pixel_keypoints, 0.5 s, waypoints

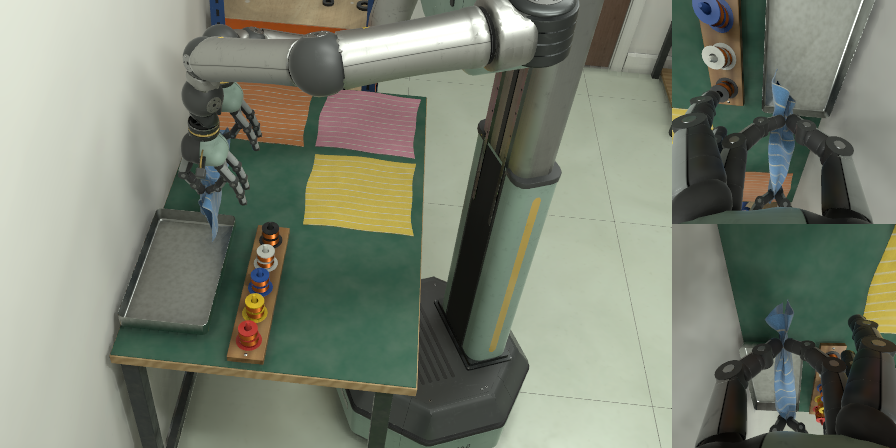R -251 -195 1745, -9 69 71, 99 9 4, 0, tips 0 -11 144, 23 78 145, 0 7 144, -23 78 145. L -265 -73 1623, -9 70 71, -100 -9 -3, 0, tips 0 11 144, 23 -78 145, 0 -6 144, -23 -78 145. Base. Camera 1294, 4 -70 -71

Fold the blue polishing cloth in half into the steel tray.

R369322475363387476369389476t500511495i500500500m500486493r500500500 L350405473342469474353472475t500489495i500500500m500511495r500500500 B500500500
